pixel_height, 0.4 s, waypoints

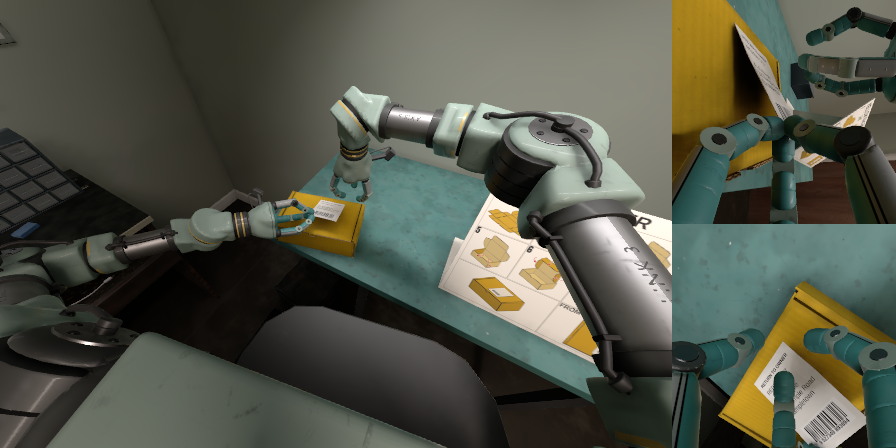R 45 410 475, 4 97 24, -26 24 -94, 36, tips 0 -26 147, 22 13 147, -22 13 147. L -71 431 406, 91 19 37, 7 -94 33, 0, tips 0 8 146, 6 -4 145, -5 -4 146. Base. Head 17 49. Camera 542, 0 75 66, 100 0 0

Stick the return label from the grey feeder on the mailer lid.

R331195094500501500501t500500500i500500500m500500500 L308214111500500500501t500488493i486509490m514509490 B500500500
